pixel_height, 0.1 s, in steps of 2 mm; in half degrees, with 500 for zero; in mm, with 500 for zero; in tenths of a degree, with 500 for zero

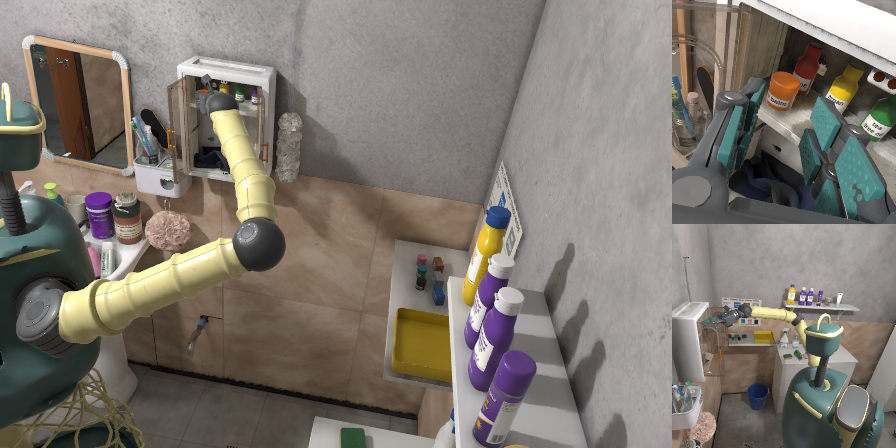R -331 622 1573, -36 26 90, 93 0 37, 41. Base. Camera 2110, 6 55 83, 99 -11 0

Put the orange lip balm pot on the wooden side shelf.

R207098744500500500500 B500500500
